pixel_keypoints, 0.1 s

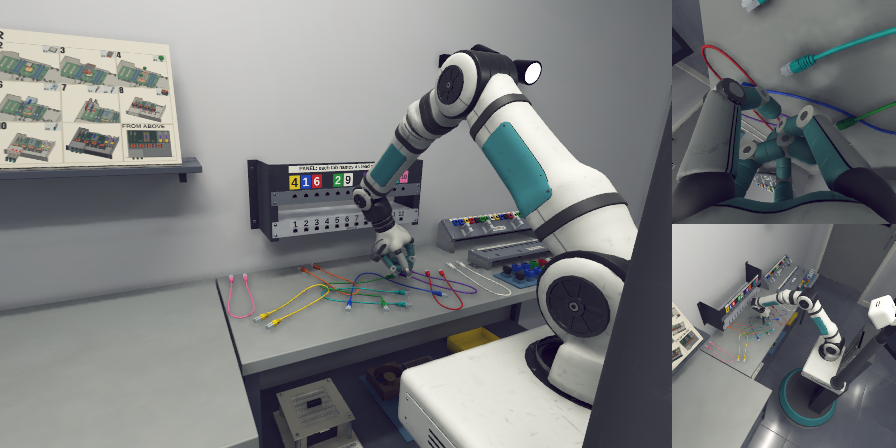R 202 136 983, 46 85 25, -2 -27 96, 22, tips 0 -19 132, -15 5 117, 11 16 133, -12 16 133, 20 7 91. Base. Camera 1308, 2 -96 -27

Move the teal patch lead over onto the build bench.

R554520488567582494565575486t500500500i496502490m500500500r500500500l500500503 B500500500
